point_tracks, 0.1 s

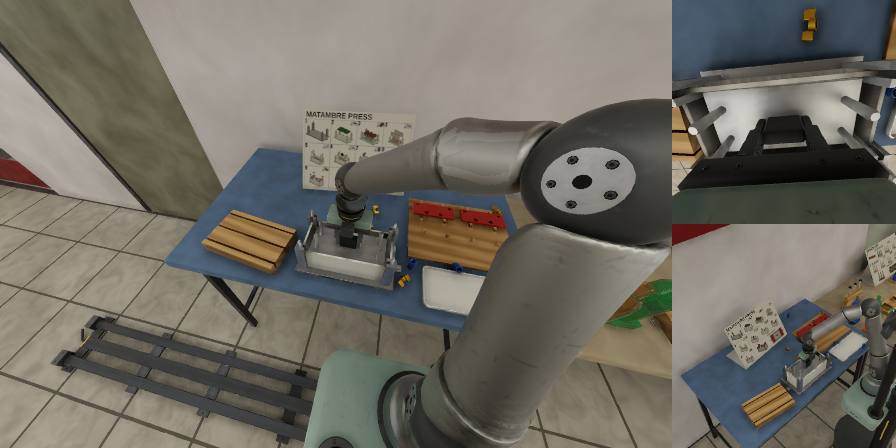R 36 51 651, 0 65 76, 97 17 -15, 50. Base. Head 12 50. Camera 1449, 0 -65 -76
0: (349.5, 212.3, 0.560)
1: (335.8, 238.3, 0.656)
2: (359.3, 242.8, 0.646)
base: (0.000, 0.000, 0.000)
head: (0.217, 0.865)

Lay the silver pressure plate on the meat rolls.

0: (349.5, 212.1, 0.560)
1: (333.8, 237.8, 0.658)
2: (361.4, 243.0, 0.646)
